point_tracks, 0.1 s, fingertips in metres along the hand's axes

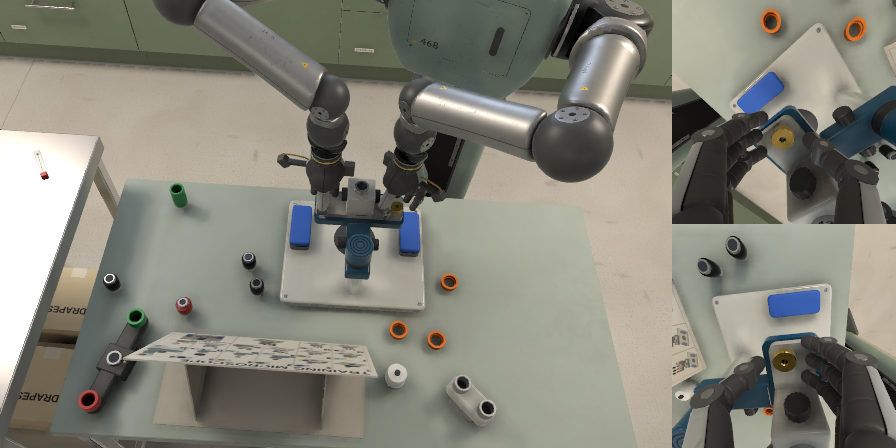R -26 -50 1213, -5 54 84, 7 -83 55, 45, tips 0 -31 145, 23 28 146, 0 32 147, -23 27 146. L 132 -39 1216, -5 54 84, -72 56 -40, 45, tips 0 31 145, 23 -26 146, 0 -32 147, -23 -26 146. Base. Camera 1182, 5 -54 -84
0: (324.7, 164.4, 1.112)
1: (321.4, 212.3, 1.195)
2: (324.0, 187.5, 1.230)
3 thumb: (0.000, -0.031, 0.145)
4 index: (0.023, 0.028, 0.146)
5 middle: (0.000, 0.032, 0.147)
6 ring: (-0.023, 0.027, 0.146)
10: (404.6, 170.1, 1.115)
11: (385.8, 213.1, 1.202)
12: (406.4, 196.4, 1.229)
13 thumb: (0.000, 0.031, 0.145)
14 index: (0.023, -0.026, 0.146)
15 middle: (0.000, -0.032, 0.147)
16 ring: (-0.023, -0.026, 0.146)
base: (0.000, 0.000, 0.000)

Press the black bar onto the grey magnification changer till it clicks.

0: (323.4, 159.3, 1.098)
1: (319.7, 211.1, 1.176)
2: (322.6, 180.6, 1.221)
3 thumb: (0.000, -0.039, 0.145)
4 index: (0.023, 0.037, 0.146)
5 middle: (0.000, 0.041, 0.147)
6 ring: (-0.023, 0.038, 0.146)
10: (406.8, 165.1, 1.093)
11: (385.4, 210.9, 1.178)
12: (410.7, 190.8, 1.210)
13 thumb: (0.000, 0.039, 0.145)
14 index: (0.023, -0.036, 0.146)
15 middle: (0.000, -0.039, 0.147)
16 ring: (-0.023, -0.036, 0.146)
